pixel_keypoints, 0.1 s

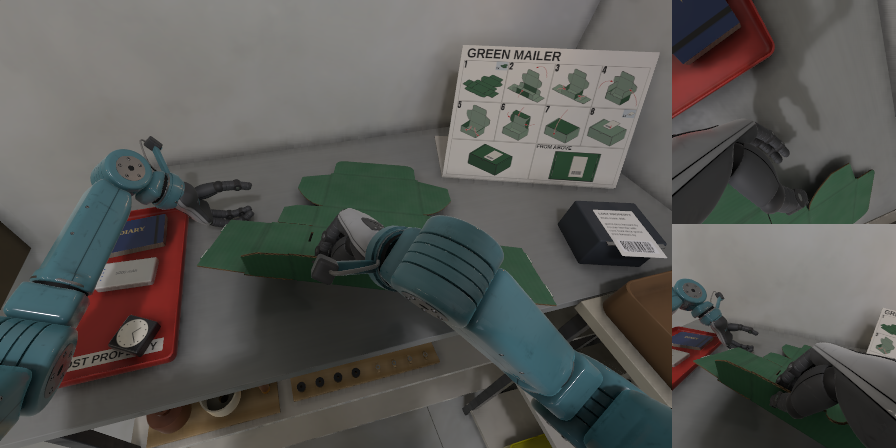R -18 56 450, -49 54 68, 4 -77 63, 0, tips 16 40 124, 22 52 125, 4 52 125. L -190 -51 666, 89 -20 41, 16 -71 -68, 51, tips 15 -14 125, 21 -80 126, 5 -80 125. Base. Head 0 48. Camera 1350, 0 -67 -74

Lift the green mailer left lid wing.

R537475488487560485488542486t504534482i497480489m501489494 L347478500408440496410483503t500500499i500500500m500499500
